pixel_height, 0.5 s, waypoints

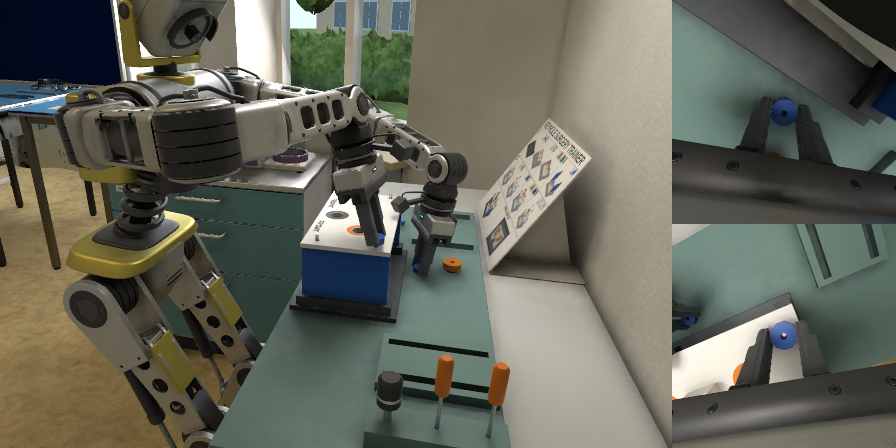R 73 326 742, 27 96 -11, -37 0 -93, 26. L 186 466 905, -15 99 -2, -15 0 99, 26. Base. Camera 496, 1 39 92, 100 -2 0

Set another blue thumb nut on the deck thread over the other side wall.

R374233169500500500474 L421226113500488500474 B500500500
